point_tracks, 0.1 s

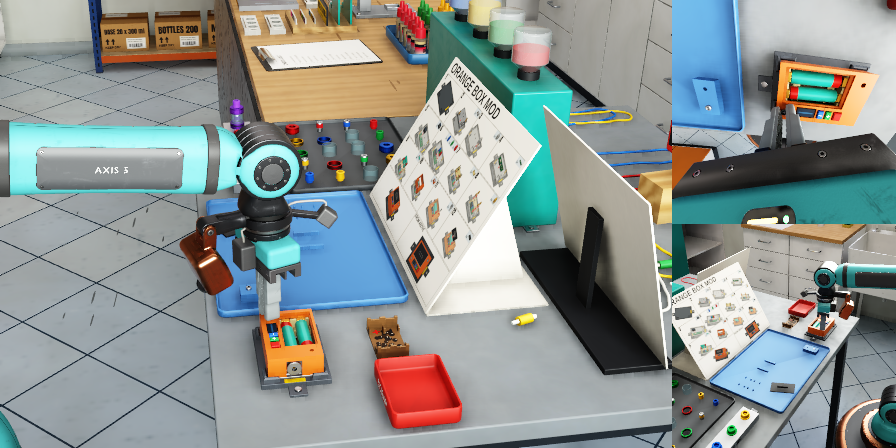R -93 117 1321, -1 89 45, 49 40 -78, 7. Camera 756, 1 -89 -45
0: (265.7, 230.6, 1.266)
1: (263.9, 302.3, 1.331)
2: (272.3, 311.5, 1.310)

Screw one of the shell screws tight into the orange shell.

0: (265.8, 231.4, 1.266)
1: (261.6, 300.5, 1.337)
2: (274.7, 314.8, 1.304)
